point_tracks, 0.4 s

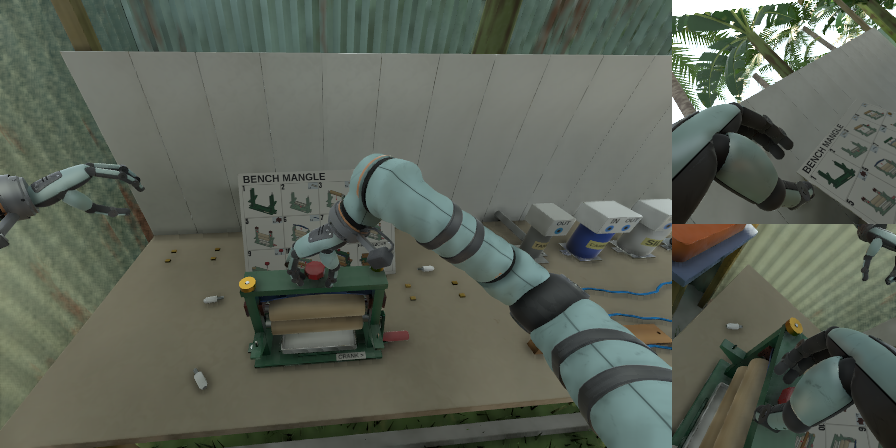R -36 95 430, -1 81 59, -99 -9 11, 34, tips 13 15 105, 17 62 105, 3 62 105. L -371 -46 461, 52 30 80, -47 88 -3, 36, tips 13 -15 104, 18 -64 105, 3 -63 105. Base. Camera 577, 1 -81 -58
0: (310.0, 221.1, 0.360)
1: (329.3, 281.3, 0.427)
2: (297.5, 277.5, 0.433)
3: (0.013, 0.015, 0.105)
4: (0.017, 0.062, 0.105)
5: (0.003, 0.062, 0.105)
10: (30.5, 165.7, 0.365)
11: (121.1, 211.3, 0.460)
12: (136.3, 183.8, 0.462)
13: (0.013, -0.015, 0.104)
14: (0.018, -0.064, 0.105)
15: (0.003, -0.063, 0.105)
base: (0.000, 0.000, 0.000)

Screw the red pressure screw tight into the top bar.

0: (315.2, 201.0, 0.406)
1: (331.5, 258.3, 0.473)
2: (303.6, 255.4, 0.479)
3: (0.013, 0.016, 0.105)
4: (0.018, 0.062, 0.105)
5: (0.003, 0.060, 0.104)
10: (32.9, 165.9, 0.368)
11: (122.4, 211.2, 0.463)
12: (137.5, 183.9, 0.464)
14: (0.017, -0.064, 0.105)
15: (0.003, -0.064, 0.105)
base: (-0.001, 0.000, 0.001)
